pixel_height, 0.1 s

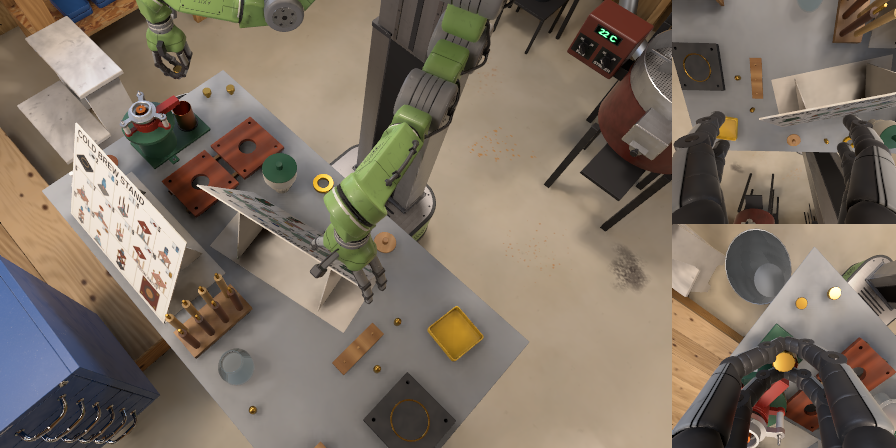R -406 1022 944, 0 100 0, 100 0 -7, 0, tips 19 -3 146, 18 5 147, -18 4 145, -18 -5 145. L 45 875 325, 0 100 0, -70 0 72, 126, tips 18 74 147, 18 -74 147, -18 -74 147, -18 74 147. Base. Camera 1188, 2 90 43, 100 -3 0

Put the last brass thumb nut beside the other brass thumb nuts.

R186068144501553499501t499536471i500450452m500454456r500547456 L347264313500500500500 B500500500
